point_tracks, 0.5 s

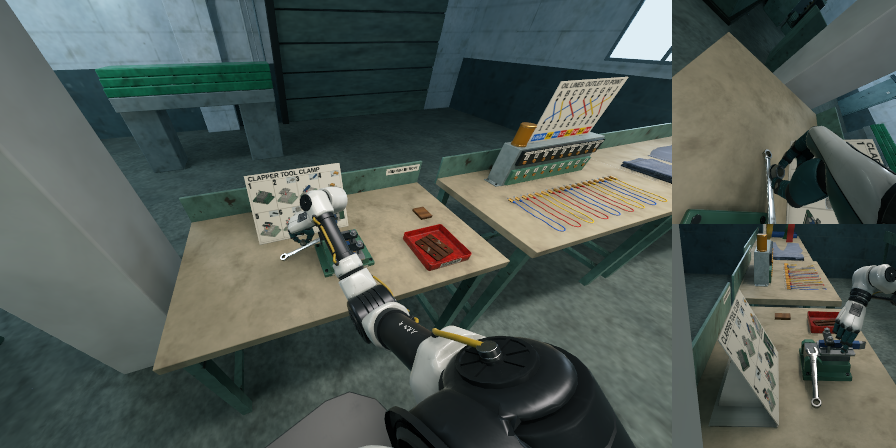R -116 57 787, 0 58 82, -100 -1 1, 5, tips 15 32 124, 15 61 126, 7 44 63, -10 42 56, -22 41 51. Base. Camera 1568, 0 -76 -65
0: (297.1, 219.0, 0.689)
1: (305.6, 239.3, 0.787)
2: (298.3, 239.3, 0.787)
3: (0.015, 0.032, 0.124)
4: (0.015, 0.061, 0.126)
5: (0.007, 0.044, 0.063)
6: (-0.010, 0.042, 0.056)
7: (-0.022, 0.041, 0.051)
base: (0.000, 0.000, 0.000)

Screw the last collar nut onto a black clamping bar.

0: (333.4, 215.1, 0.679)
1: (333.2, 236.1, 0.778)
2: (327.8, 237.6, 0.772)
3: (0.016, 0.048, 0.120)
4: (0.018, 0.045, 0.121)
5: (0.007, 0.045, 0.063)
6: (-0.010, 0.043, 0.055)
7: (-0.021, 0.041, 0.051)
